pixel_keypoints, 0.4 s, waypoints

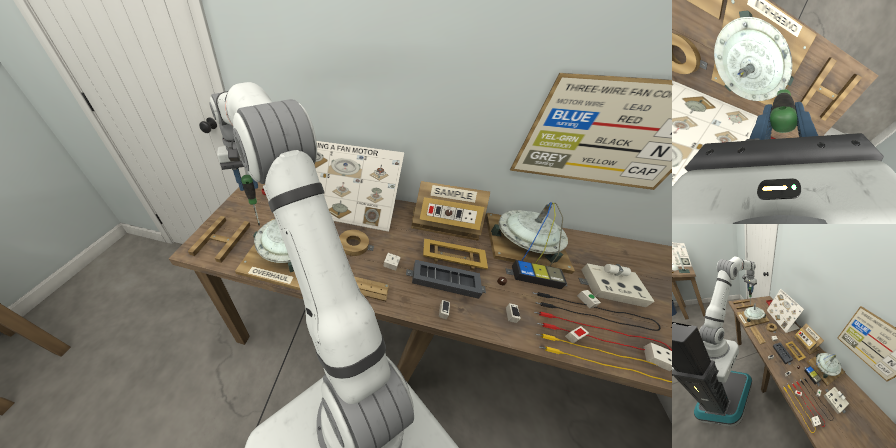R -264 -118 794, -1 73 68, -96 19 -21, 31. Base. Head -35 43. Camera 706, 0 -74 -68

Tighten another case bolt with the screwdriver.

R403387504419440503406443505 B500500500
